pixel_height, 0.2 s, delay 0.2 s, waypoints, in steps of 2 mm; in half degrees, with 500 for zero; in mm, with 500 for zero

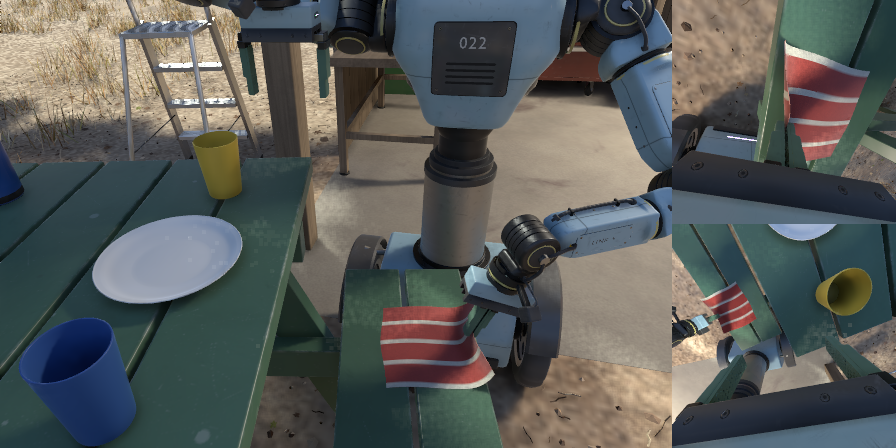R -88 218 733, 0 100 0, -96 0 27, 110. L 217 641 604, -34 94 2, -94 -34 7, 2. Camera 1114, -3 55 84, 100 5 0

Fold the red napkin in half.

R287087448 L465325240499500483498
